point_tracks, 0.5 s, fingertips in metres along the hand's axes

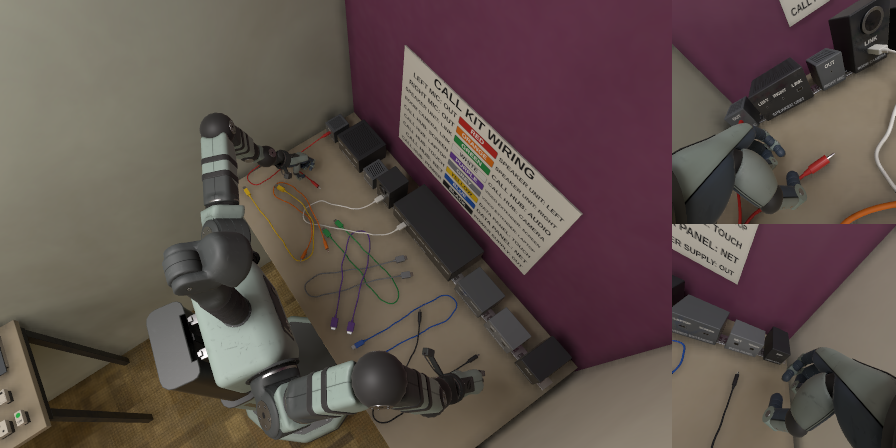R 323 381 1123, 8 21 97, 99 -10 -6, 11, tips 14 23 90, 15 56 91, 6 37 62, -8 34 55. L -102 -181 1599, 31 58 76, -67 69 -26, 14, tips 14 -21 91, 14 -57 91, 5 -37 63, -9 -34 55. Base. Camera 1411, -9 -42 -91
0: (472.8, 379.6, 1.006)
1: (456.1, 373.6, 1.124)
2: (468.4, 372.7, 1.122)
3 thumb: (0.014, 0.023, 0.090)
4 index: (0.015, 0.056, 0.091)
5 middle: (0.006, 0.037, 0.062)
6 ring: (-0.008, 0.034, 0.055)
10: (294.3, 149.5, 1.509)
11: (303.5, 176.0, 1.595)
12: (310.0, 169.8, 1.604)
13 thumb: (0.014, -0.021, 0.091)
14 index: (0.014, -0.057, 0.091)
15 middle: (0.005, -0.037, 0.063)
16 ring: (-0.009, -0.034, 0.055)
base: (0.000, 0.000, 0.000)

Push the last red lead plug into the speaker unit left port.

0: (473.0, 379.8, 1.006)
1: (456.2, 373.7, 1.124)
2: (468.4, 372.8, 1.122)
10: (303.4, 160.1, 1.530)
11: (311.7, 185.6, 1.617)
12: (318.2, 179.7, 1.625)
